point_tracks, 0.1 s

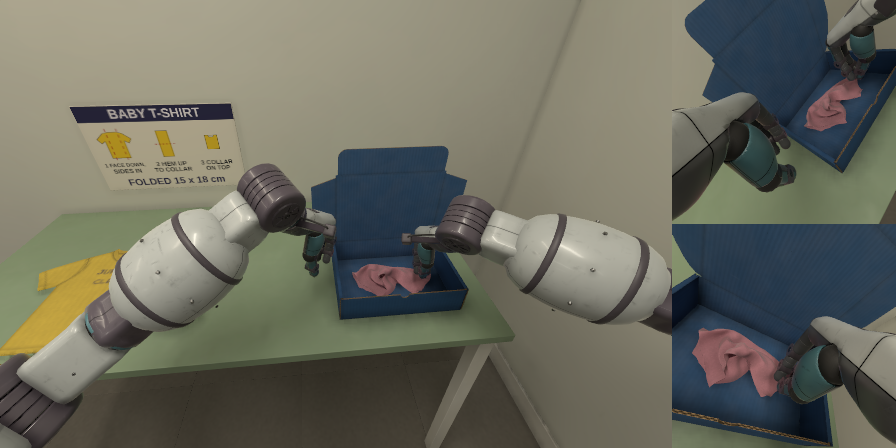R 218 117 740, 0 82 57, 8 -57 82, 0, tips 19 52 152, 31 64 154, 6 64 155. L -39 86 662, -1 82 57, -38 52 -77, 28, tips 21 -34 153, 30 -82 155, 6 -82 154. Base. Head -5 35. Camera 1381, 0 -82 -57
0: (429.5, 231.2, 0.671)
1: (421.4, 271.9, 0.732)
2: (420.1, 266.4, 0.748)
3: (0.019, 0.052, 0.152)
4: (0.031, 0.064, 0.154)
5: (0.006, 0.064, 0.155)
10: (316.4, 216.9, 0.594)
11: (313.3, 267.7, 0.644)
12: (322.1, 254.7, 0.680)
13: (0.021, -0.034, 0.153)
14: (0.030, -0.082, 0.155)
15: (0.006, -0.082, 0.154)
base: (0.000, 0.000, 0.000)
head: (-0.088, 0.609)

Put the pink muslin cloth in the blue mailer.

0: (429.3, 230.9, 0.672)
1: (421.3, 271.7, 0.733)
2: (420.1, 266.2, 0.749)
3: (0.021, 0.054, 0.152)
5: (0.006, 0.063, 0.154)
10: (316.4, 216.9, 0.594)
11: (313.2, 267.8, 0.644)
12: (322.2, 254.6, 0.680)
13: (0.021, -0.033, 0.154)
14: (0.030, -0.082, 0.154)
15: (0.006, -0.082, 0.155)
